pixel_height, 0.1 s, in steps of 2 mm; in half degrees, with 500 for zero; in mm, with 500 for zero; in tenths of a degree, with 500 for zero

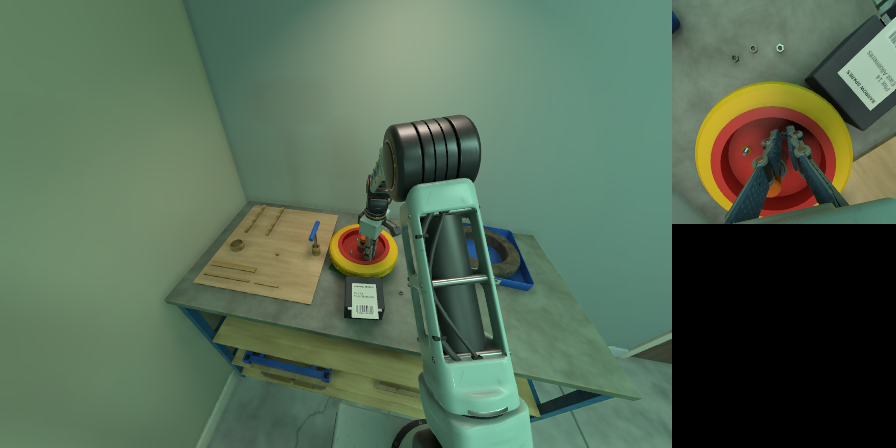R 121 608 538, 0 100 0, -55 1 -83, 12. Base. Camera 1594, 0 65 76, 100 0 0

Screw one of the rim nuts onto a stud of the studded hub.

R369253493501555500488 B500500500
